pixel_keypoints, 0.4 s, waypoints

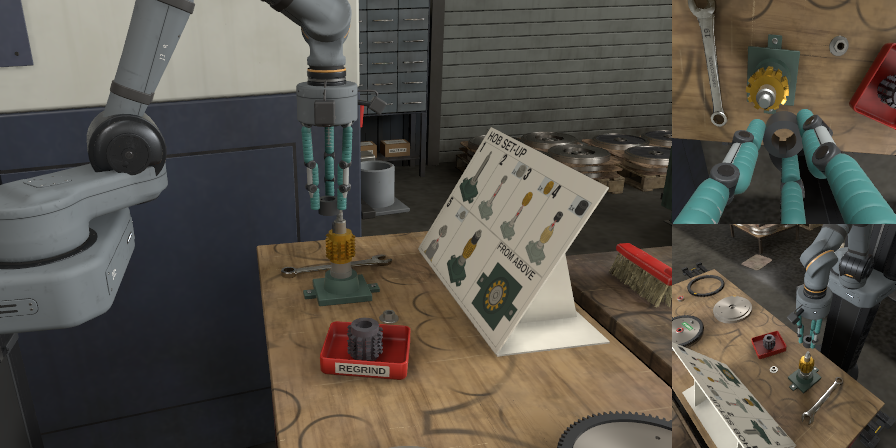R -12 -43 1062, 1 94 35, 84 18 -51, 36. Base. Camera 538, -2 -93 -36

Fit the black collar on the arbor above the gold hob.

R501355521492452519513457525 B500500500
